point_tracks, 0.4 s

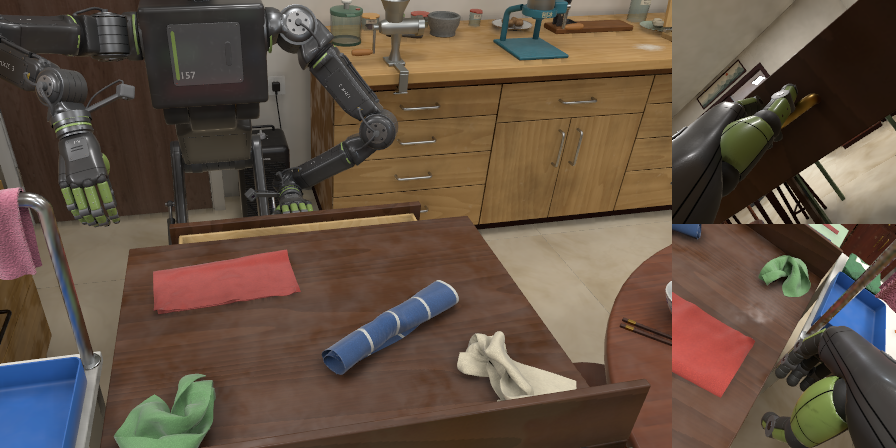R -396 -25 1068, 15 80 58, 29 53 -80, 36, tips 15 21 124, 21 72 125, 4 72 125, -13 73 121, -27 75 109. L -104 39 1466, 16 92 -35, -10 36 93, 0, tips 64 -96 80, 23 -82 105, 5 -84 111, -13 -79 106, -34 -98 105. Base. Camera 1496, 1 -84 -54
0: (84.1, 149.6, 0.998)
1: (110.5, 200.8, 1.090)
2: (110.4, 217.1, 1.045)
3: (0.015, 0.021, 0.124)
4: (0.021, 0.072, 0.125)
5: (0.004, 0.072, 0.125)
6: (-0.013, 0.073, 0.121)
7: (-0.027, 0.075, 0.109)
10: (285.6, 193.9, 1.507)
11: (291.8, 240.3, 1.475)
12: (292.1, 237.5, 1.456)
13: (0.064, -0.096, 0.080)
14: (0.023, -0.082, 0.105)
15: (0.005, -0.084, 0.111)
16: (-0.013, -0.079, 0.106)
17: (-0.034, -0.098, 0.105)
base: (0.000, 0.000, 0.000)

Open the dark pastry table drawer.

0: (84.0, 149.6, 0.998)
1: (110.4, 200.9, 1.090)
2: (110.3, 217.0, 1.045)
10: (283.7, 189.2, 1.533)
11: (289.7, 234.6, 1.500)
12: (290.0, 231.7, 1.482)
13: (0.065, -0.096, 0.080)
14: (0.023, -0.081, 0.105)
15: (0.005, -0.085, 0.112)
16: (-0.013, -0.078, 0.106)
17: (-0.035, -0.097, 0.106)
